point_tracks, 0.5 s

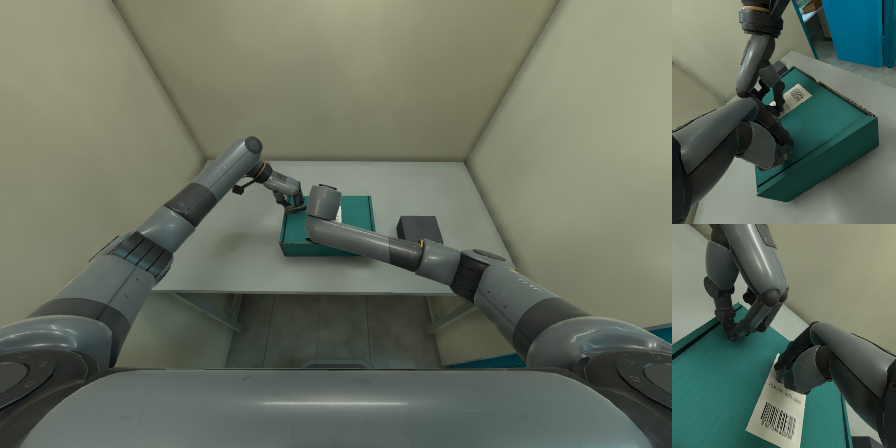R -44 -40 736, 0 52 85, 0 -85 52, 0, tips 16 42 122, 24 53 125, 6 50 124, -13 42 61. L -142 -51 744, 10 64 77, -99 2 11, 0, tips 17 -42 122, 24 -53 125, 6 -49 124, -13 -41 61. Base. Head 0 54. Camera 679, 0 -58 -81
0: (319.5, 186.7, 0.634)
1: (321.4, 213.4, 0.731)
2: (321.7, 208.4, 0.741)
3: (0.016, 0.042, 0.122)
4: (0.024, 0.053, 0.125)
5: (0.006, 0.050, 0.124)
6: (-0.013, 0.042, 0.061)
10: (282.2, 179.4, 0.652)
11: (289.4, 207.8, 0.745)
12: (295.2, 207.6, 0.743)
13: (0.017, -0.042, 0.122)
14: (0.024, -0.053, 0.125)
15: (0.006, -0.049, 0.124)
16: (-0.013, -0.041, 0.061)
base: (0.000, 0.000, 0.000)
head: (0.001, 0.949)

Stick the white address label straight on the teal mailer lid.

0: (329.8, 180.2, 0.634)
1: (330.5, 207.9, 0.730)
2: (330.6, 203.0, 0.741)
4: (0.024, 0.050, 0.124)
5: (0.006, 0.050, 0.123)
10: (282.2, 179.7, 0.654)
11: (289.2, 208.1, 0.747)
12: (295.1, 207.9, 0.745)
13: (0.017, -0.043, 0.121)
14: (0.024, -0.050, 0.124)
